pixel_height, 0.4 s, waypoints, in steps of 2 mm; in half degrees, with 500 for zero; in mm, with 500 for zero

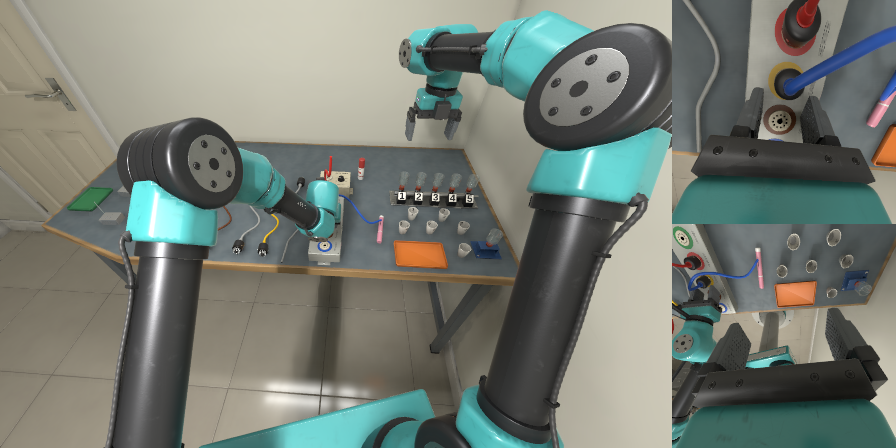R 242 344 655, 0 100 0, 100 0 4, 94. L -31 630 612, 2 90 44, 100 0 -5, 48. Camera 1502, 0 72 69, 100 0 0

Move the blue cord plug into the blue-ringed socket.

R428132579 L326215434501500500500
